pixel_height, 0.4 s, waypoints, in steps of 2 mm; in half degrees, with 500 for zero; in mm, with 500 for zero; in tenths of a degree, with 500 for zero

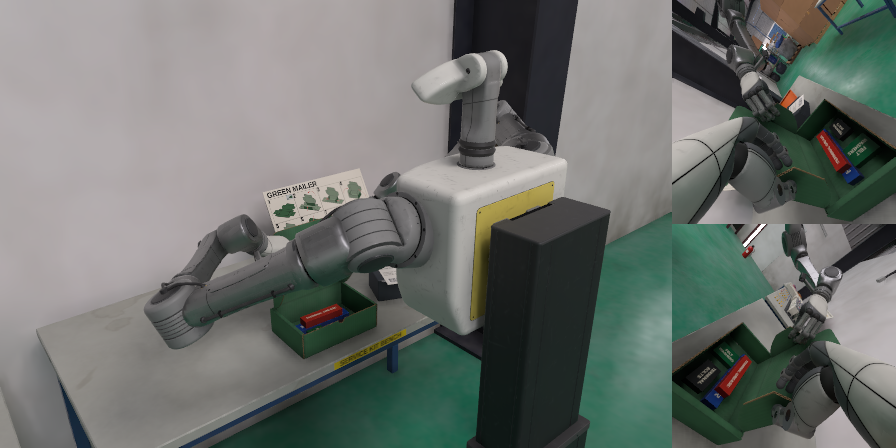R 3 724 1513, -32 93 20, -82 -16 -55, 24, tips 16 33 132, 25 72 134, 6 76 134, -11 75 131. L -172 722 1385, -9 93 36, -78 16 -60, 22, tips 16 -34 133, 24 -69 134, 6 -74 134, -11 -73 131. Base. Camera 1726, -1 39 92, 100 3 0

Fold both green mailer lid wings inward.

R344251501501496499497t499505499m500500500r500500500 L281273502499505501485t500494498i500500500m500499501r500500500 B500501500
